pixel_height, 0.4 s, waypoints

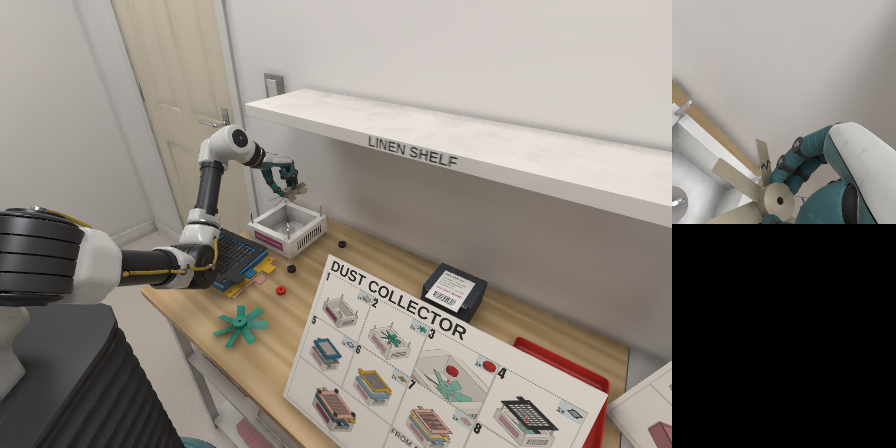R -153 455 871, 29 96 -2, 57 -15 81, 24, tips 15 30 123, 24 69 125, 7 68 124, -10 42 56, -22 42 51. Base. Camera 647, -1 55 83, 100 1 0

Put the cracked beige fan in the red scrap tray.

R289176273490452463486t502516494i498492498m500492497r499500500l500500500 B500500500
